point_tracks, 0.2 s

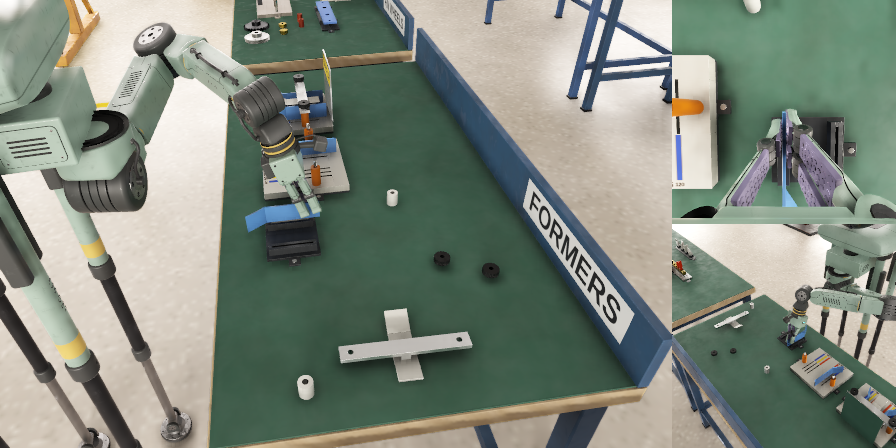R -56 -37 1061, 32 72 62, 13 62 -78, 3. Base. Camera 687, -4 -78 -63
0: (285.3, 158.1, 0.986)
1: (307.0, 201.4, 1.070)
2: (308.0, 208.1, 1.052)
base: (0.000, 0.000, 0.000)

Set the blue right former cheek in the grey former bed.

0: (284.4, 146.4, 0.971)
1: (306.4, 191.7, 1.053)
2: (307.3, 197.4, 1.038)
